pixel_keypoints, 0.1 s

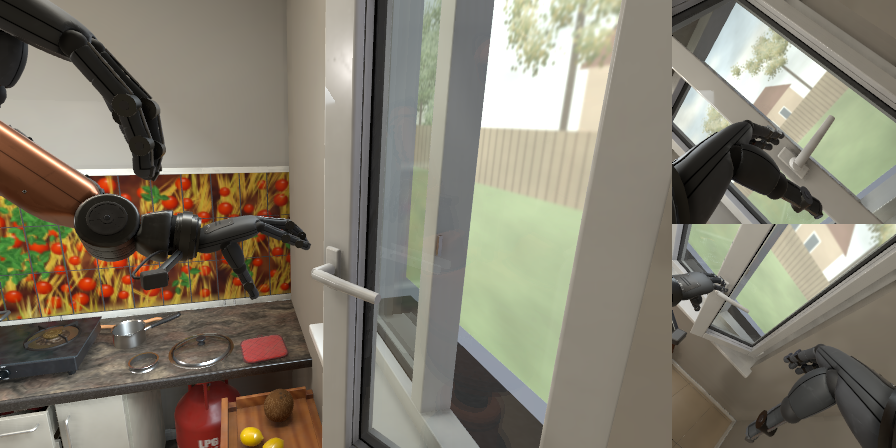R -171 -39 245, -2 97 26, 97 -5 25, 81, tips 13 -10 103, 18 89 104, 3 90 105, -11 90 102. L -81 62 551, 62 68 40, -71 70 -8, 81, tips 13 10 103, 18 -89 104, 3 -90 105, -11 -90 102. Camera 1800, 2 -97 -26

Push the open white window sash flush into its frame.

R194109502 L393485512433601523478522526t500500500i500500500m500500500
